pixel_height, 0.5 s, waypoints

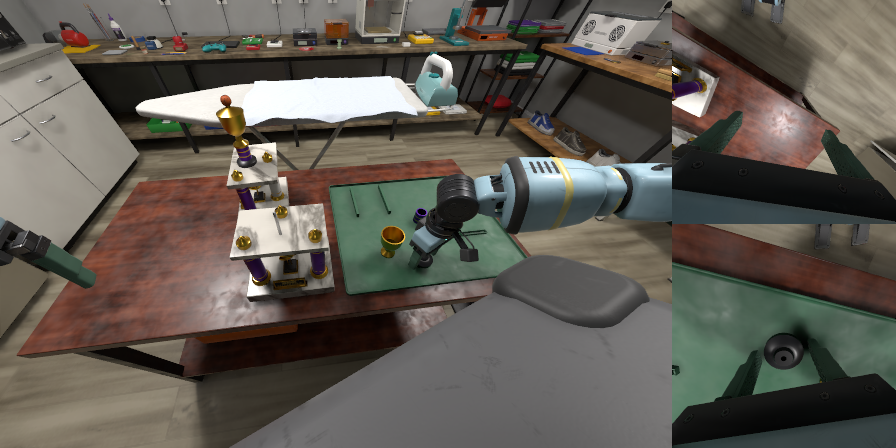R 228 499 316, 0 100 1, -83 0 -56, 65. L -387 270 113, 0 100 0, -90 0 -44, 110. Base. Head -26 49. Camera 516, 0 76 65, 100 0 0

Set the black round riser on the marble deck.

R423255021500500500482 L024296246 B500500500
